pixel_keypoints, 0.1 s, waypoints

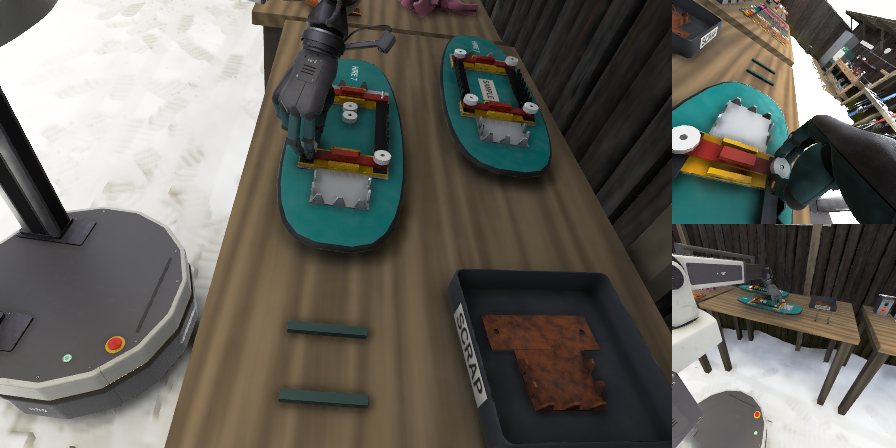R -42 -128 683, -9 67 73, -40 65 -64, 20, tips 16 29 121, 23 63 122, 6 64 123, -8 29 65, -17 31 56. Base. Camera 1338, 10 -67 -73

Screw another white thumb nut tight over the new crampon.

R478275500478374493467384509t500512497i499494499m500492497r500499500l500500501 B501500500
